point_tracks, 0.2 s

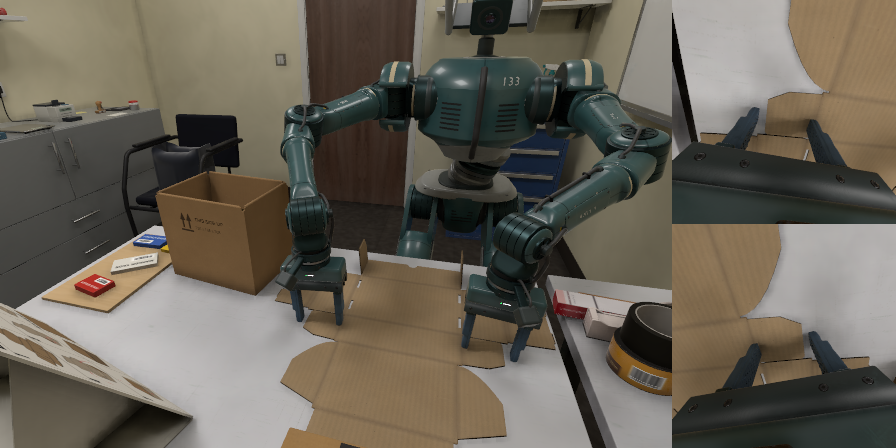R -32 176 706, 8 91 41, -97 -2 24, 67. L 262 208 626, -4 90 44, -94 -19 30, 67. Base. Camera 478, -2 -90 -43
0: (311.8, 260.7, 0.657)
1: (340.8, 316.6, 0.696)
2: (297.0, 313.0, 0.717)
10: (506.1, 287.0, 0.574)
11: (462.2, 337.9, 0.639)
12: (516.7, 352.6, 0.613)
base: (0.000, 0.000, 0.000)

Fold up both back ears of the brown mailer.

0: (315.0, 262.6, 0.657)
1: (343.9, 318.4, 0.696)
2: (300.0, 314.8, 0.716)
10: (501.1, 288.8, 0.575)
11: (458.3, 339.1, 0.641)
12: (512.6, 353.6, 0.615)
